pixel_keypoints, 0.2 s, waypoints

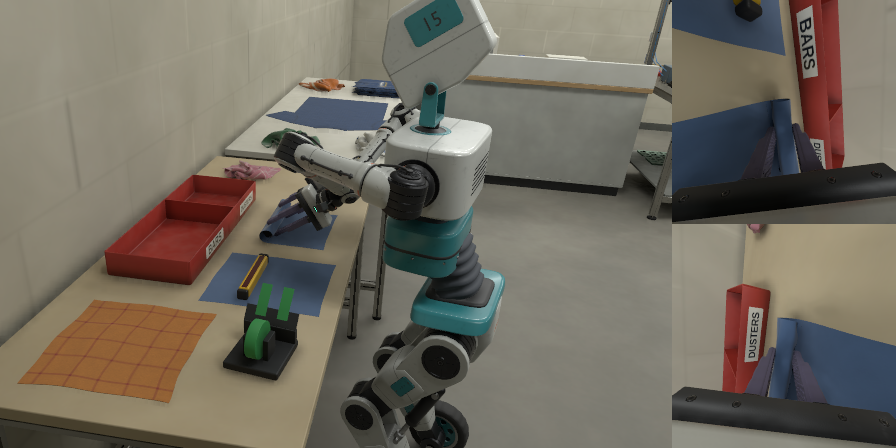R -164 -49 1857, -85 41 33, 50 82 28, 31. L -185 8 1731, -85 40 33, -50 -82 -29, 31. Base. Camera 770, 5 -91 -42

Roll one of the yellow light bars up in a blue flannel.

R481455501446470501452486500 L472480501435495501442512500 B500500500
